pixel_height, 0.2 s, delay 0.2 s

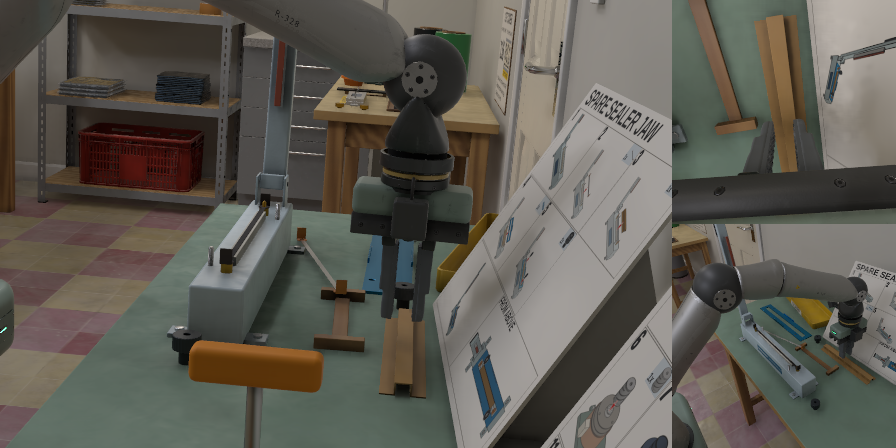R 88 311 975, 0 100 0, 99 0 -13, 18. Base. Camera 360, 2 23 97, 100 -7 0

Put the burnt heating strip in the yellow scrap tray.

R347240104500558500500 B500500500
